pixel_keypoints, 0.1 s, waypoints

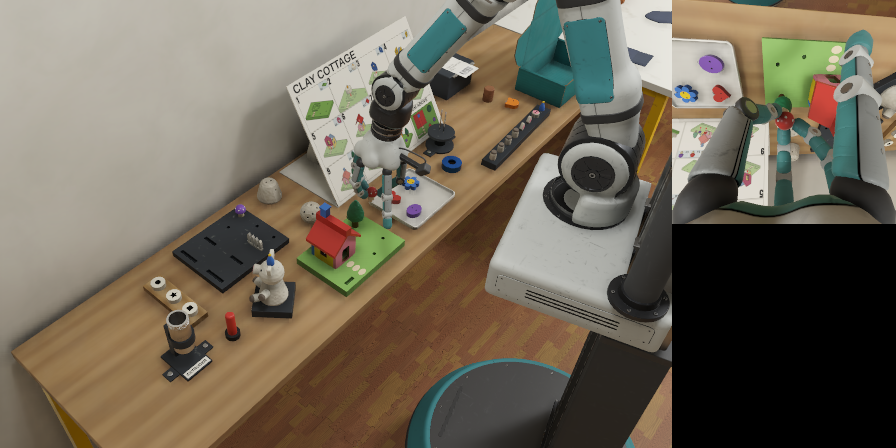R 75 -71 1420, -14 70 70, -99 -13 -7, 19, tips 0 -18 146, 97 -31 142, 11 15 146, -10 13 147, -89 -29 145. Base. Camera 1083, 0 -72 -70

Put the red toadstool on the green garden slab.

R545380500541449499530447500t500511494i503499498m495493496r506492495l500500500 B470543500
